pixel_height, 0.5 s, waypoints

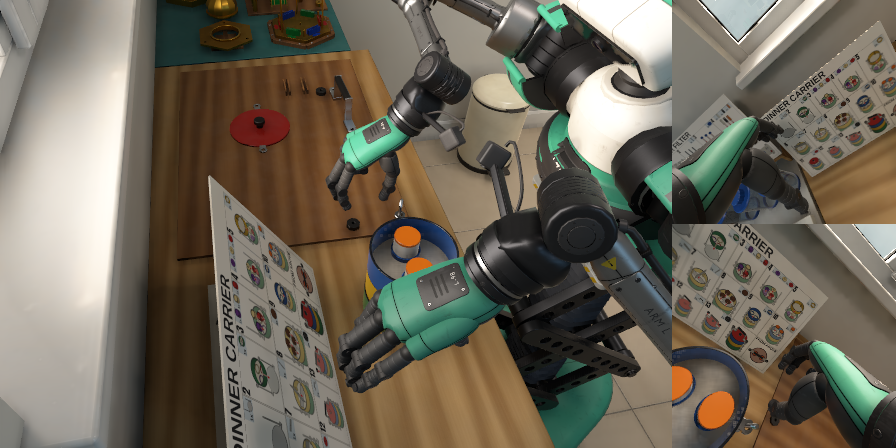R 61 610 614, 0 100 -2, -98 0 -22, 48, tips 15 16 124, 24 78 126, 6 78 126, -10 41 65, -21 40 59. L 82 487 276, 0 100 0, 98 0 18, 96, tips 15 12 123, 21 -106 124, 4 -106 125, -13 -107 122, -28 -104 102. Base. Camera 802, 2 74 67, 100 -2 0

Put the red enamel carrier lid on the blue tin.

R303155142501467500501t501500500i500500500m500500500r500499501l500500501 L405344315500500500500 B500500500
